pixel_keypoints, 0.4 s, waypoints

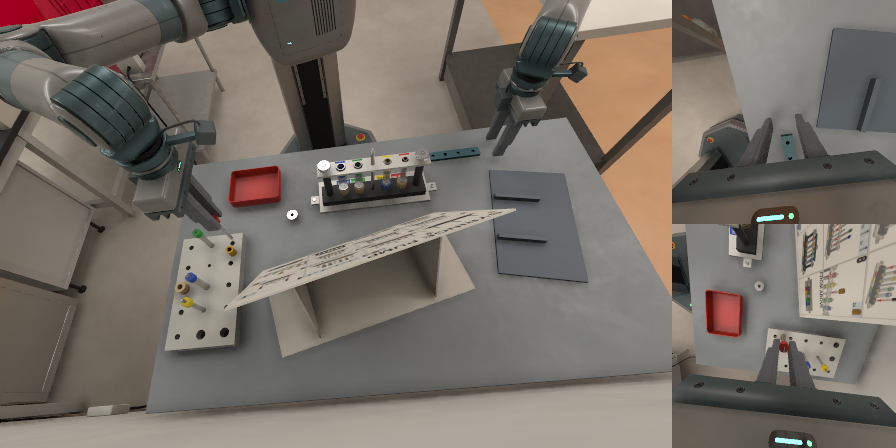R -229 -9 570, 11 46 88, 7 88 -47, 16. L 401 -203 774, 10 46 88, 7 88 -46, 42. Camera 659, -10 -46 -88

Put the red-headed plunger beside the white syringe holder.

R307487567348524548346538562 L677321500
